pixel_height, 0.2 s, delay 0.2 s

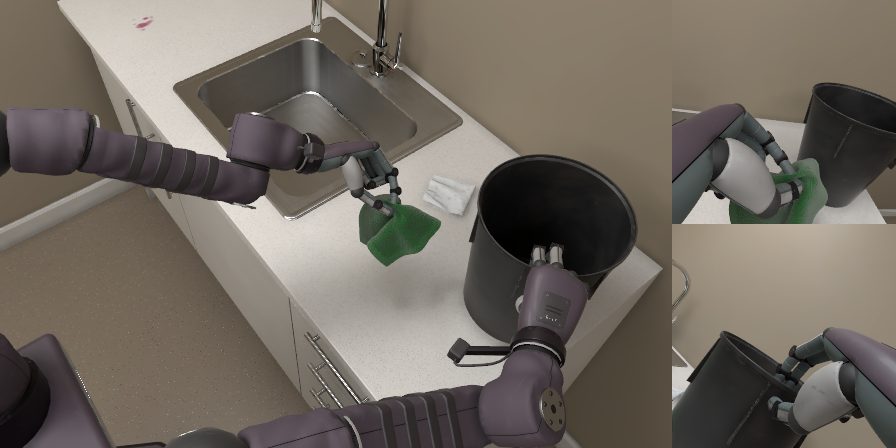R 291 748 467, 28 68 68, 27 -73 62, 5, tips 16 37 139, 24 58 140, 6 55 141, -9 34 61, -22 34 55. L 90 772 626, 61 67 -43, -64 9 -77, 0, tips 16 -29 140, 16 -45 138, 7 -38 65, -10 -36 58, -23 -36 52. Camera 1000, 0 80 60, 100 0 0

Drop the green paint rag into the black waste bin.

R536276253500500500495t501504499i500499500m500499500r499500500l500500500 L401162344511496489500t504458481i507534478m500500500r500500500
